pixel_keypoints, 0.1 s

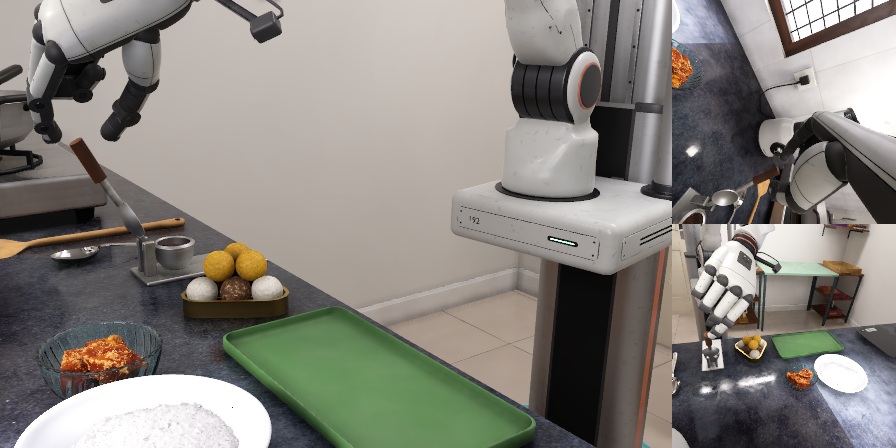R -275 -106 782, -36 66 66, -83 9 -55, 23, tips 21 36 176, 22 98 178, 9 62 105, -14 57 94, -31 56 84. Camera 309, 0 -96 -28

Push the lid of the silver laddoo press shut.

R268248521272379519233380520t500500500i500499500m500501500r500500500l500500500
